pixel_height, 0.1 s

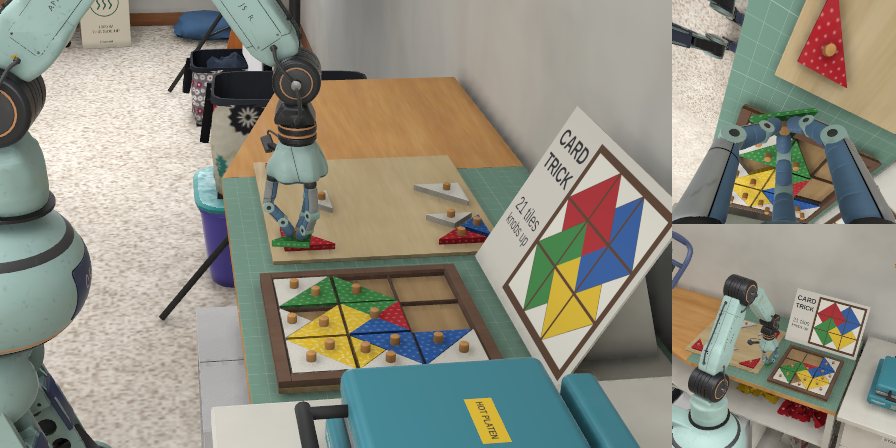R -49 757 1612, 0 100 0, 100 0 7, 8, tips 0 -11 146, 11 6 146, -10 6 146. Base. Camera 842, 1 42 91, 100 -2 0

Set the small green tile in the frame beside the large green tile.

R301244084499527500492t500514493i481489487m519490488
